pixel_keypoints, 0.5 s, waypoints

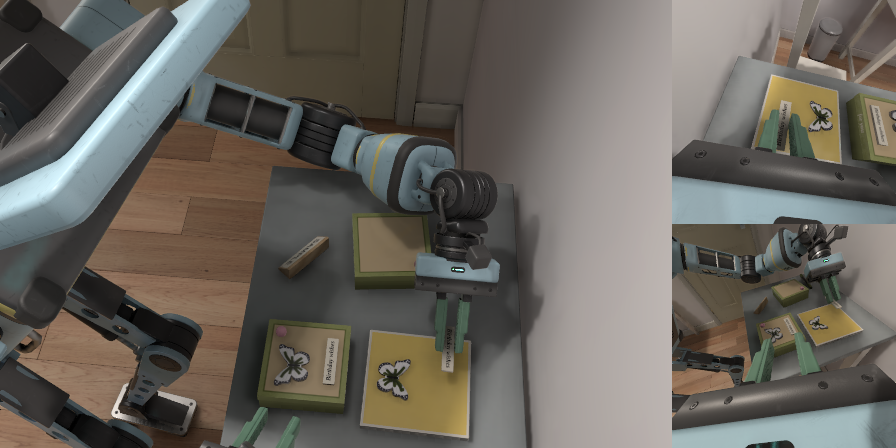R -70 234 893, 31 -44 84, 95 22 -24, 30. L 159 166 1072, -8 99 8, -99 -9 7, 15. Base. Camera 1027, 0 -59 -81

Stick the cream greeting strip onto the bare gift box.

R396887500 L556418560544538558563539560 B500500500
